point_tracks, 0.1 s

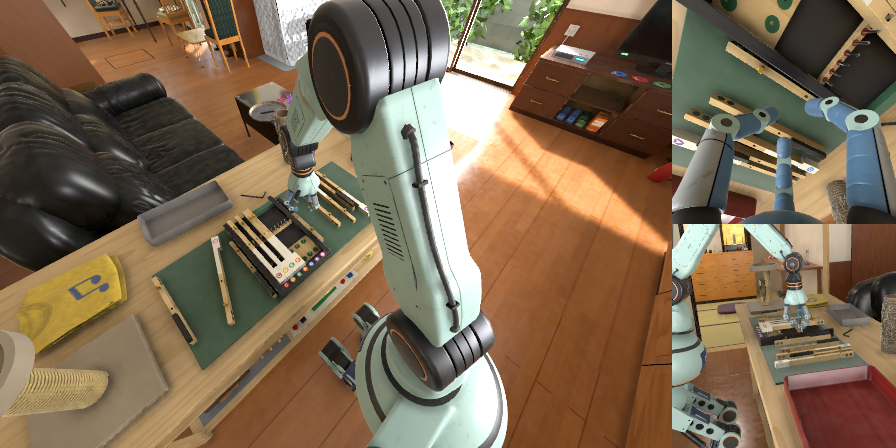R -99 -60 740, -5 58 81, -74 -56 36, 40, tips 0 -15 146, 29 17 146, -30 17 147. Base. Camera 673, 0 -57 -82
0: (302.3, 177.9, 0.642)
1: (311.4, 209.8, 0.729)
2: (298.8, 200.1, 0.751)
3: (0.000, -0.015, 0.146)
4: (0.029, 0.017, 0.146)
5: (-0.030, 0.017, 0.147)
base: (0.000, 0.000, 0.000)

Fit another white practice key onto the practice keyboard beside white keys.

0: (313.4, 175.5, 0.648)
1: (323.9, 204.8, 0.741)
2: (306.9, 200.7, 0.750)
3: (0.000, -0.016, 0.146)
